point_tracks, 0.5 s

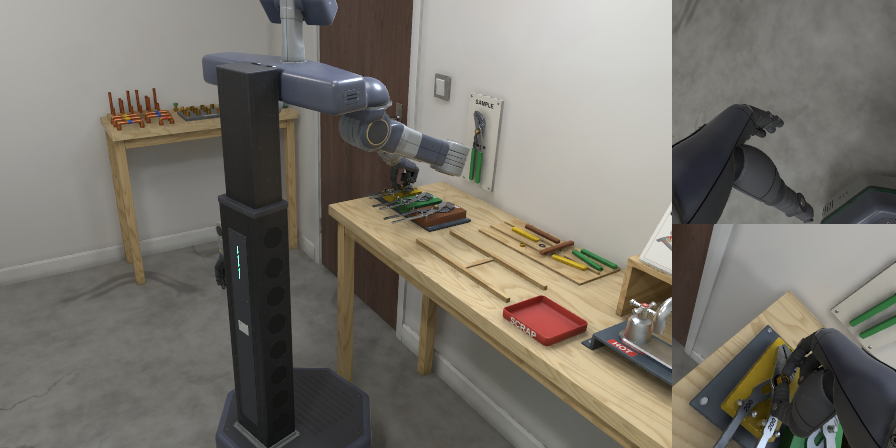R 226 -120 2014, 3 90 43, 77 -30 57, 3, tips 18 34 106, 18 59 108, 7 44 63, -10 42 56, -22 41 51. L -378 227 2213, 26 97 -1, 49 -14 -86, 96, tips 15 12 123, 21 -106 124, 4 -106 125, -13 -107 122, -28 -104 102. Base. Camera 1612, 0 -91 -41
0: (401.8, 154.7, 1.962)
1: (398.7, 188.9, 2.008)
2: (403.3, 187.2, 2.021)
3: (0.018, 0.034, 0.106)
4: (0.018, 0.059, 0.108)
5: (0.007, 0.044, 0.063)
6: (-0.010, 0.042, 0.056)
7: (-0.022, 0.041, 0.051)
10: (226.3, 252.5, 2.214)
11: (239.9, 282.6, 2.163)
12: (229.3, 284.1, 2.263)
13: (0.015, 0.012, 0.123)
14: (0.021, -0.106, 0.124)
15: (0.004, -0.106, 0.125)
16: (-0.013, -0.107, 0.122)
17: (-0.028, -0.104, 0.102)
base: (0.000, 0.000, 0.000)

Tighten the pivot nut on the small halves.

0: (400.9, 154.7, 1.966)
1: (397.8, 188.3, 2.017)
2: (403.4, 188.8, 2.010)
3: (0.018, 0.039, 0.104)
4: (0.019, 0.052, 0.104)
5: (0.007, 0.045, 0.063)
6: (-0.011, 0.042, 0.056)
7: (-0.022, 0.042, 0.051)
